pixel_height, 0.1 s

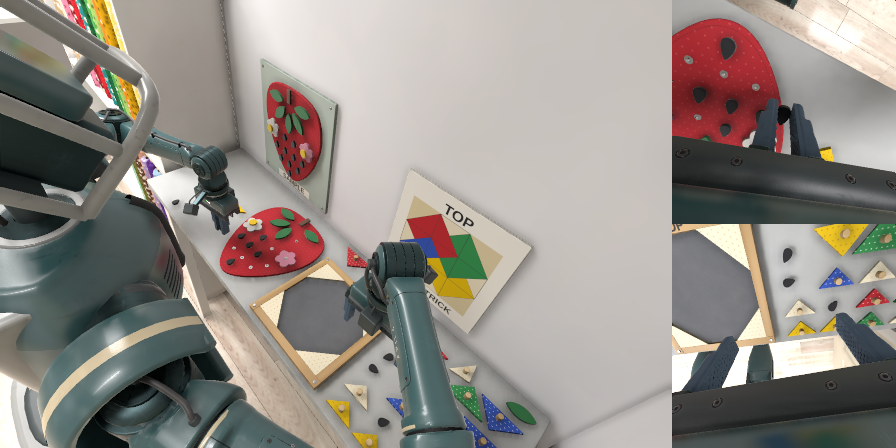R 122 573 301, 0 100 1, 72 0 -69, 110. L -243 678 649, -1 100 1, -80 -1 60, 15. Base. Camera 742, 7 70 71, 100 -9 0

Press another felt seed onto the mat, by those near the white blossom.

R373335169 L227233061500518500497 B500500500
